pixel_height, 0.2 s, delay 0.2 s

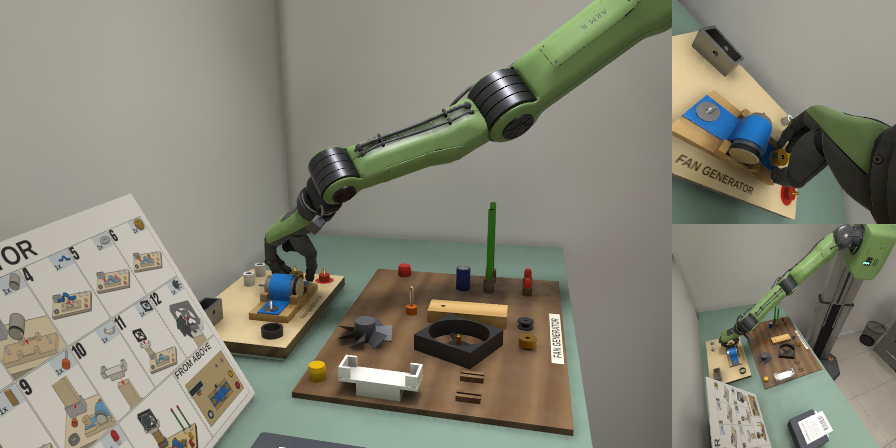R -81 370 1027, 14 94 31, -91 0 42, 32, tips 15 23 124, 24 70 125, 6 70 125, -10 40 66. Base. Camera 428, -1 27 96, 100 3 0

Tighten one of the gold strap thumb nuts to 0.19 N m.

R296272058519453496499t500501500i500500500m500500500r500500499 B500500500
